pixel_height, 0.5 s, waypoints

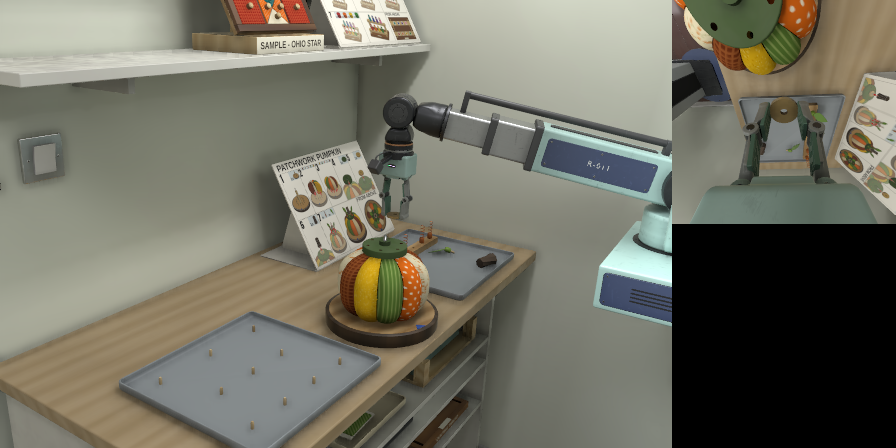R 146 441 1430, 0 100 1, -83 -1 56, 34. Base. Camera 661, 1 32 95, 100 -2 0

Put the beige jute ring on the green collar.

R386218238499500500466 B500500500
